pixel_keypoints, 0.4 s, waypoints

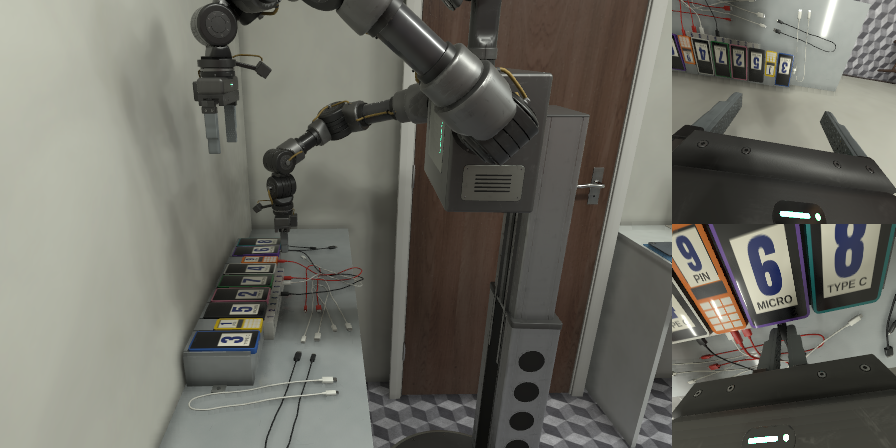R -167 77 1543, 2 94 33, -2 -33 94, 11. L -219 -161 918, 0 94 34, -6 34 -94, 110. Base. Camera 1502, 0 -94 -34

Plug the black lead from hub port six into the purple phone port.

R445482504447535507448532500 L381280501377385501395367501 B500500500
